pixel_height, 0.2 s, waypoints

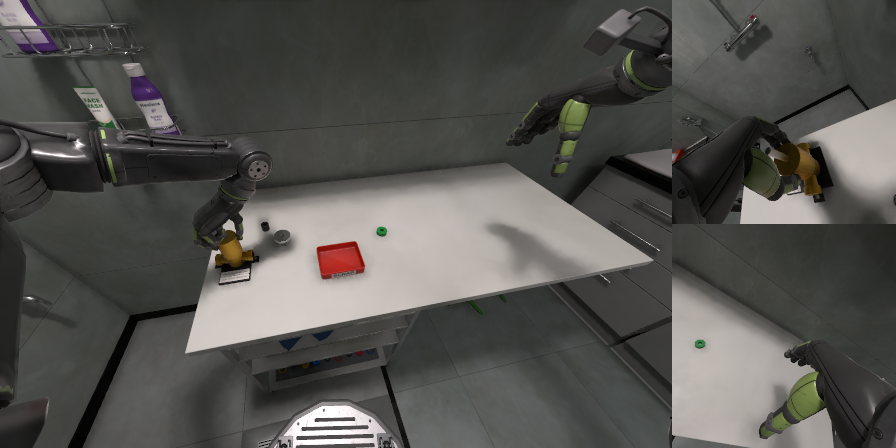R 354 185 377, 0 100 0, -2 0 100, 96, tips 15 -12 123, 21 106 124, 4 106 125, -13 107 122, -28 104 102. L -264 397 361, -1 100 0, 91 1 41, 40, tips 17 -17 124, 24 -74 126, 6 -71 126, -10 -43 56, -22 -42 51. Camera 492, 0 69 72, 100 0 0

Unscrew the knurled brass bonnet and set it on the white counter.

R533153306 L225239095500505500501t500502500i501498500m501498500r500501500l501501500
